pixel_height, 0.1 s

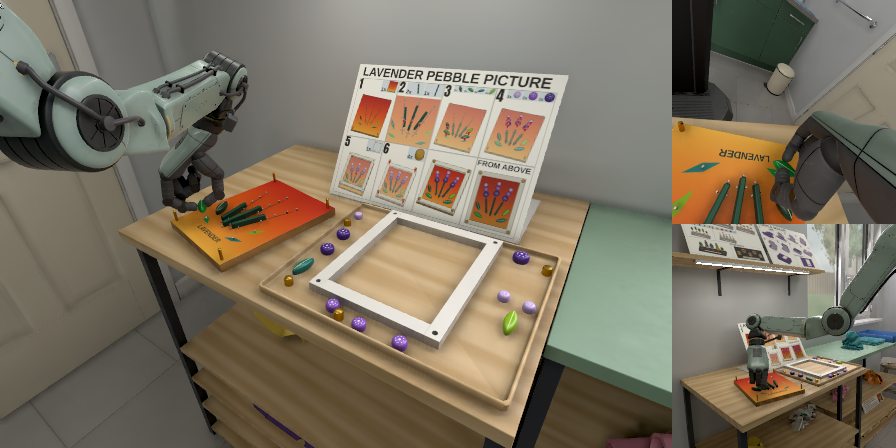R -297 367 690, 12 99 4, -95 12 -28, 4, tips 23 39 129, 24 71 130, 8 53 78, -13 50 69. Base. Camera 416, -3 52 85, 100 6 0

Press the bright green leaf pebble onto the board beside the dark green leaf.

R201207048500500500496t500504498i501496498m500500500r500500501 B500500500
